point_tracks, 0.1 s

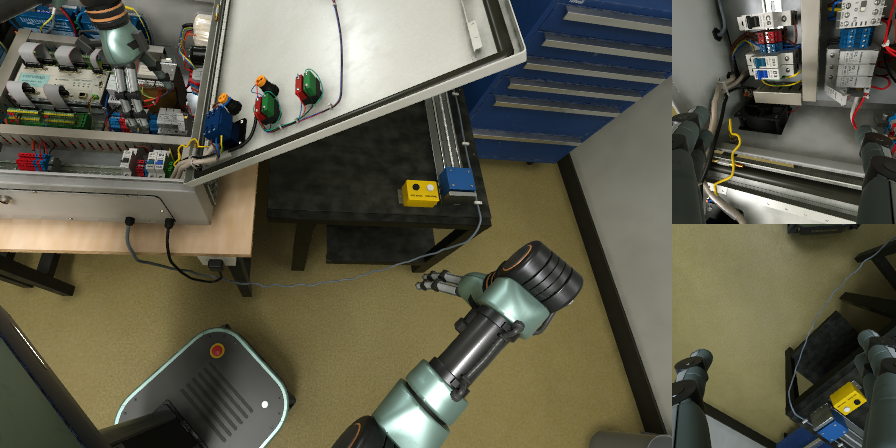R 224 160 652, -15 39 91, -72 -67 17, 126, tips 0 -75 146, 12 74 147, -12 74 147. L -376 -253 708, 6 64 77, 8 -77 63, 126, tips 0 75 146, 12 -74 146, -12 -74 147. Camera 1535, 15 -39 -91
0: (488.6, 294.2, 0.543)
1: (484.0, 335.5, 0.639)
2: (424.0, 280.2, 0.665)
3: (0.000, -0.075, 0.146)
4: (0.012, 0.074, 0.147)
5: (-0.012, 0.074, 0.147)
10: (120.6, 38.9, 0.616)
11: (165.9, 81.8, 0.754)
12: (136.6, 120.6, 0.662)
13: (0.000, 0.075, 0.146)
14: (0.012, -0.074, 0.146)
15: (-0.012, -0.074, 0.147)

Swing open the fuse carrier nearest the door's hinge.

0: (488.7, 294.5, 0.544)
1: (484.0, 335.7, 0.640)
2: (424.1, 280.3, 0.665)
10: (106.8, 15.9, 0.578)
11: (157.3, 65.8, 0.716)
12: (124.7, 104.4, 0.623)
14: (0.012, -0.075, 0.146)
